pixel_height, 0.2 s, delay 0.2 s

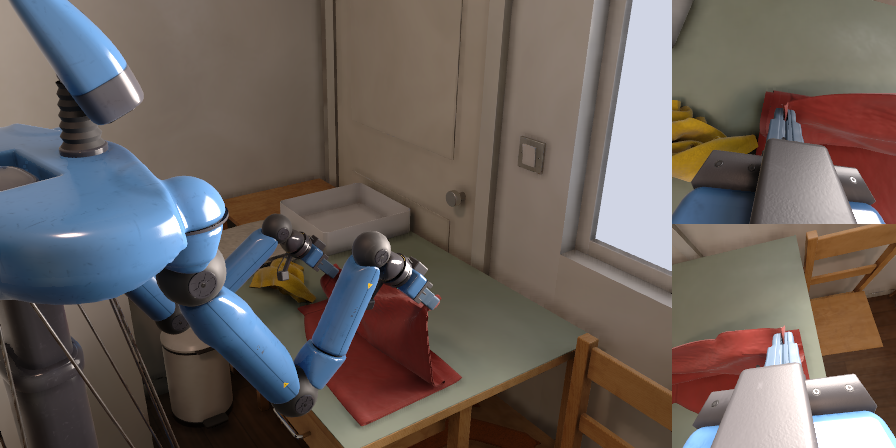R 188 731 1222, 59 73 35, 52 0 -86, 4. L -29 835 1559, 59 73 35, 51 0 -86, 4. Base. Camera 949, -1 41 91, 100 2 0

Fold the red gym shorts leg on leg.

R423316183501500497499 L333273103502500498498 B500500500
